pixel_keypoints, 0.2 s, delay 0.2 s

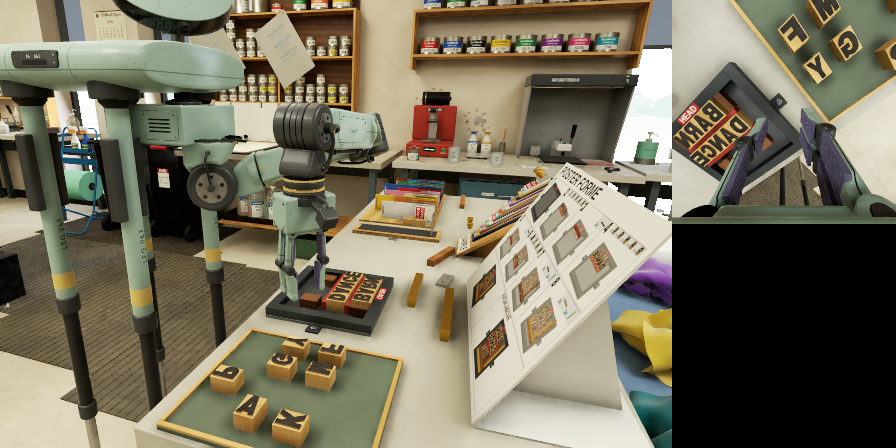R -51 94 672, -2 96 29, -86 14 -50, 41. Base. Camera 365, 2 -96 -29

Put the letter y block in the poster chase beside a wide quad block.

R460499397482618373442612431 B500500500
